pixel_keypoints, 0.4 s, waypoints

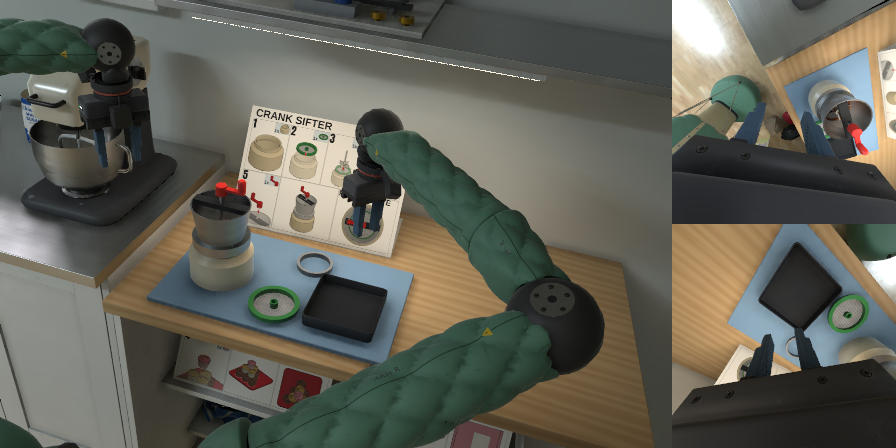R 61 6 1217, -9 83 55, -82 25 -51, 30. L -404 -126 1128, -10 83 54, 82 -24 52, 50. Camera 872, 9 -83 -55

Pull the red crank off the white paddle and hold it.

R523427522528510501504503529 L317308519337389522306405515
